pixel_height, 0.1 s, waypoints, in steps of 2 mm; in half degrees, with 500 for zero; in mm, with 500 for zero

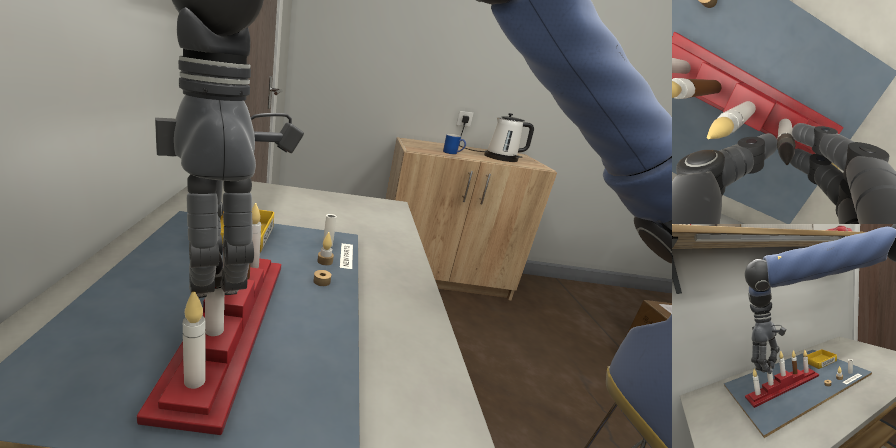R -103 220 369, 0 100 -1, 39 -1 -92, 13, tips 0 -18 177, 15 18 178, -15 17 178. Camera 1198, 5 38 92, 99 -12 0

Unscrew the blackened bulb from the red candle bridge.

R213268489501508499497t500498500i500495500m500494500
